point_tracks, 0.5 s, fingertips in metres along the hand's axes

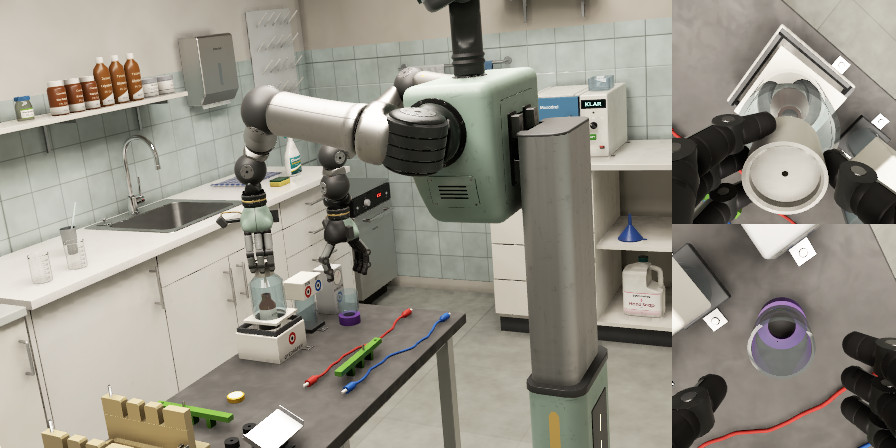R 25 125 2178, 12 96 24, 86 -22 47, 72, tips 0 -46 145, 23 44 146, 0 44 147, -23 44 146. L -180 97 2008, 10 97 22, -7 -21 98, 42, tips 0 31 144, 23 -14 146, 0 -28 146, -23 -18 146. Base. Camera 792, -11 -96 -24
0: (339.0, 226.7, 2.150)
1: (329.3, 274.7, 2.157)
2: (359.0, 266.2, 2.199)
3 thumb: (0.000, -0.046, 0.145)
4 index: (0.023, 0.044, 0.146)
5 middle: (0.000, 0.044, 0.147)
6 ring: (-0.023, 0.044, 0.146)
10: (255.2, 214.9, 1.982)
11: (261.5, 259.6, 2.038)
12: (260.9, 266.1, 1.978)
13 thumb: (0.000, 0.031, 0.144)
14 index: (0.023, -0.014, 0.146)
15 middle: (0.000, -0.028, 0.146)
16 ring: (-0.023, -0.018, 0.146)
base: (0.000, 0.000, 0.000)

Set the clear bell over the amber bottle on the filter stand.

0: (339.3, 230.6, 2.152)
1: (329.6, 278.6, 2.159)
2: (359.3, 270.0, 2.202)
3 thumb: (0.000, -0.045, 0.145)
6 ring: (-0.023, 0.045, 0.146)
10: (254.7, 217.2, 1.984)
11: (260.5, 262.7, 2.033)
12: (260.0, 267.6, 1.987)
13 thumb: (0.000, 0.011, 0.139)
14 index: (0.023, -0.007, 0.143)
15 middle: (0.000, -0.019, 0.144)
16 ring: (-0.023, -0.004, 0.141)
